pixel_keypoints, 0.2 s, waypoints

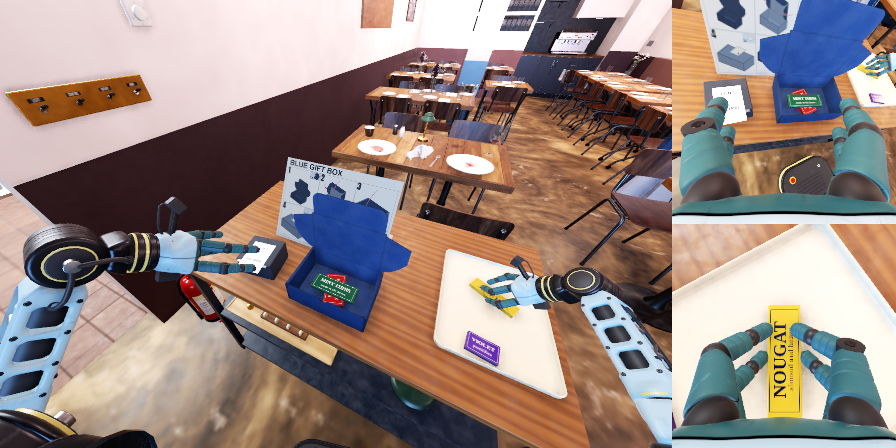R 465 198 669, -33 29 90, 83 -37 42, 17, tips 19 -19 129, 19 14 128, -19 26 130, -19 -25 130. L -217 54 466, 55 7 83, 81 19 -56, 112, tips 19 66 131, 19 -66 131, -19 -66 131, -19 66 131. Base. Camera 620, 0 -75 -66

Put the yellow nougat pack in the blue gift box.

R699595498651601501656593496t500499501i500503502m500491499r500509499 B500500500
